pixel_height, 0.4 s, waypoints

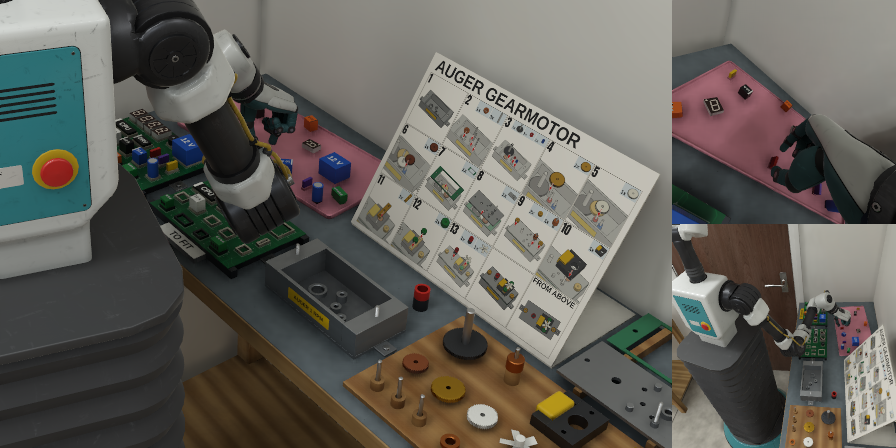R -59 997 1631, 0 100 0, 71 0 70, 14, tips 15 27 124, 15 67 126, 6 44 74, -10 40 66, -21 39 59. Base. Camera 1039, 4 58 81, 100 -6 0

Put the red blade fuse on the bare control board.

R263148029500498500501t500500500i500500500m500500500r500500499l500500500 B500500500
